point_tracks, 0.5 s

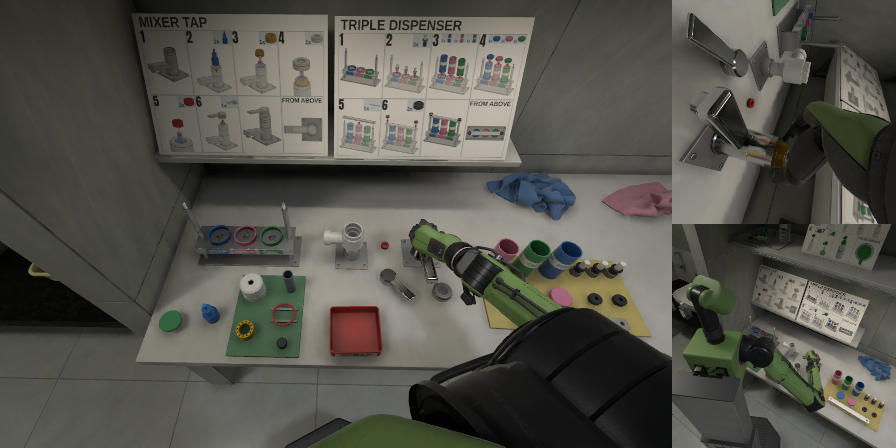R 238 20 826, 27 -35 90, -95 -25 19, 29, tips 15 16 124, 15 77 126, 7 43 73, -10 40 65. Base. Head -25 53. Camera 787, 0 -60 -80
0: (427.7, 250.5, 0.718)
1: (438.0, 233.2, 0.822)
2: (418.8, 228.2, 0.831)
3: (0.015, 0.016, 0.124)
4: (0.015, 0.077, 0.126)
5: (0.007, 0.043, 0.073)
6: (-0.010, 0.040, 0.065)
base: (0.000, 0.000, 0.000)
head: (-0.436, 0.924)

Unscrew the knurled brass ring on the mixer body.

0: (414.6, 213.1, 0.729)
1: (434.1, 236.0, 0.813)
2: (422.8, 221.8, 0.840)
4: (0.015, 0.077, 0.125)
5: (0.007, 0.043, 0.074)
6: (-0.010, 0.040, 0.066)
